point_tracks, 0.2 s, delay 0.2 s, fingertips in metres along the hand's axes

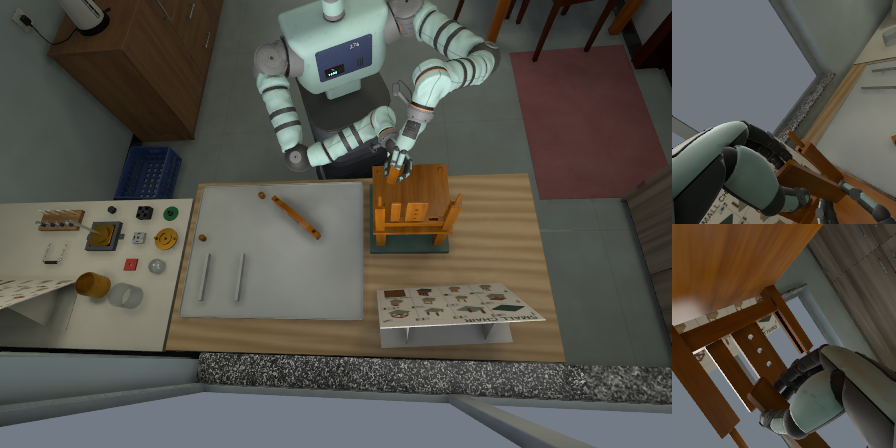R 170 -137 1000, -35 85 -40, 94 33 -12, 21, tips 13 19 105, 17 53 105, 3 53 105. L 166 -175 903, -2 41 91, 38 -84 39, 33, tips 13 -17 105, 17 -62 105, 4 -62 105. Base. Camera 2007, -12 -37 -92
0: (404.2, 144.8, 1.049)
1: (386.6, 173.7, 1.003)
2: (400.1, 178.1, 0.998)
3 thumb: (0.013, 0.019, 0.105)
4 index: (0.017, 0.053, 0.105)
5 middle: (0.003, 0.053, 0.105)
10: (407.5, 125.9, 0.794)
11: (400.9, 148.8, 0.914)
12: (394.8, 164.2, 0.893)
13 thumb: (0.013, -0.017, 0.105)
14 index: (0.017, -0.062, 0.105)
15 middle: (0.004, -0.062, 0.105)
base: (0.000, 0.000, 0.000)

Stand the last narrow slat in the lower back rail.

0: (404.2, 144.8, 1.048)
1: (388.9, 174.4, 1.001)
2: (397.7, 177.3, 0.998)
3 thumb: (0.014, 0.033, 0.101)
4 index: (0.017, 0.045, 0.103)
5 middle: (0.003, 0.047, 0.103)
10: (406.7, 128.8, 0.804)
11: (400.3, 151.3, 0.923)
12: (394.1, 166.5, 0.903)
